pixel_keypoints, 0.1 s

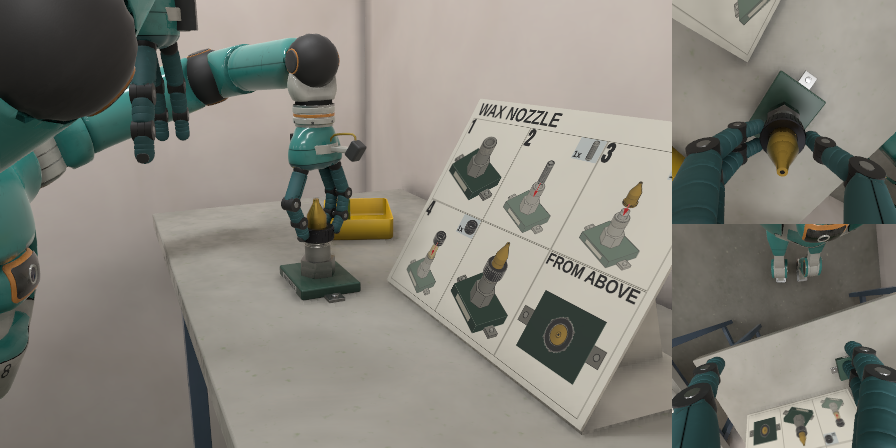R -179 -89 648, 2 96 27, -8 -27 96, 126, tips 0 -75 146, 12 74 147, -12 74 147. L -28 2 938, 2 96 27, -63 22 -74, 42, tips 0 30 146, 12 -29 147, -12 -30 147. Base. Camera 342, -2 -96 -27

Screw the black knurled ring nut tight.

R312182500 L478380501466505515493498488t500485495i500513497m500512496 B500500500
